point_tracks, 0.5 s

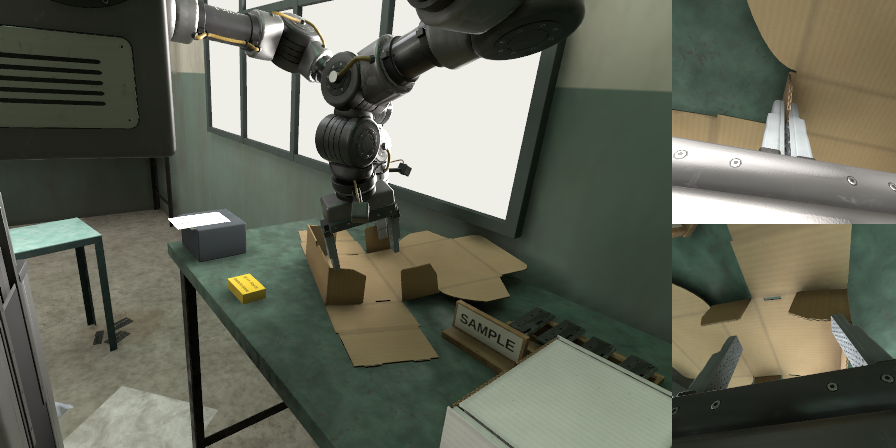R 51 51 690, 16 84 52, -95 28 -15, 99. L 108 21 932, 18 90 39, 23 34 -91, 2. Base. Camera 372, 6 -94 -33
0: (355.0, 191.8, 0.627)
1: (395.9, 242.6, 0.699)
2: (332.0, 262.2, 0.681)
10: (373.6, 183.7, 0.886)
11: (382.3, 233.5, 0.922)
12: (379.1, 230.1, 0.942)
base: (0.000, 0.000, 0.000)

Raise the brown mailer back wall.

0: (353.9, 195.9, 0.630)
1: (396.3, 245.1, 0.701)
2: (332.4, 266.1, 0.684)
10: (335.8, 193.4, 0.875)
11: (369.7, 230.7, 0.913)
12: (367.1, 227.7, 0.932)
